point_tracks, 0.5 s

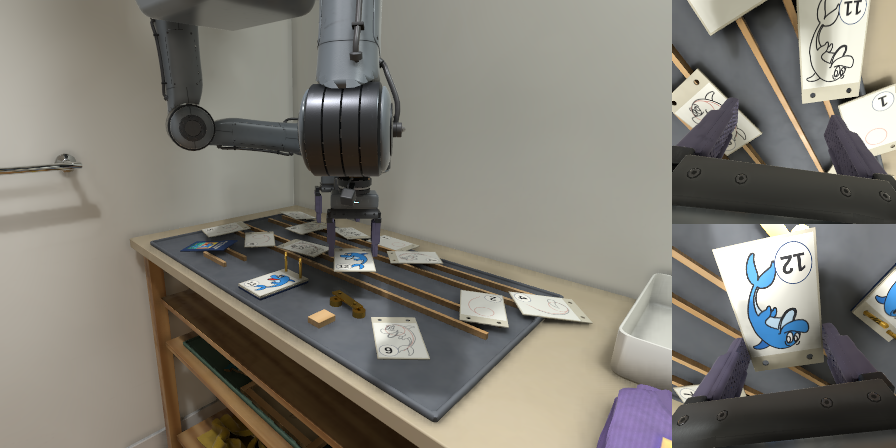R 36 53 845, -1 96 28, -100 -1 -1, 79. L 5 -19 1090, -1 96 28, 99 -3 13, 94. Base. Camera 372, 1 -96 -28
0: (353.2, 192.3, 0.811)
1: (375.5, 248.4, 0.845)
2: (328.4, 248.2, 0.844)
10: (337.6, 171.9, 1.057)
11: (357.7, 215.5, 1.098)
12: (316.1, 216.5, 1.083)
base: (0.000, 0.000, 0.000)

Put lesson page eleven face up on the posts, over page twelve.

0: (294.5, 193.4, 0.799)
1: (313.6, 254.3, 0.811)
2: (277.5, 246.3, 0.854)
10: (351.9, 169.1, 1.134)
11: (368.3, 208.6, 1.189)
12: (332.9, 212.1, 1.145)
